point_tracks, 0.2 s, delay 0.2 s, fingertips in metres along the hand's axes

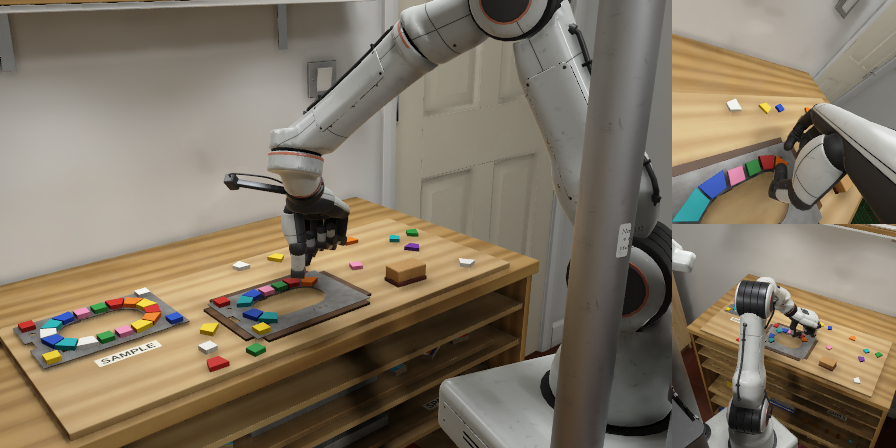R -57 89 1287, 1 94 33, 18 -33 93, 14, tips 25 41 155, 24 92 156, 9 62 95, -14 60 83, -31 58 75. Base. Camera 550, -1 -94 -33
0: (302.7, 209.3, 1.247)
1: (302.1, 274.3, 1.271)
2: (306.1, 267.1, 1.303)
3 thumb: (0.025, 0.041, 0.155)
4 index: (0.024, 0.092, 0.156)
5 middle: (0.009, 0.062, 0.095)
6 ring: (-0.014, 0.060, 0.083)
7 little: (-0.031, 0.058, 0.075)
base: (0.000, 0.000, 0.000)

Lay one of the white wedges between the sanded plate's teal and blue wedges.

0: (265.5, 198.9, 1.287)
1: (263.2, 261.9, 1.311)
2: (272.8, 255.6, 1.341)
3 thumb: (0.024, 0.041, 0.155)
4 index: (0.024, 0.093, 0.157)
5 middle: (0.008, 0.062, 0.105)
6 ring: (-0.014, 0.058, 0.093)
7 little: (-0.030, 0.056, 0.083)
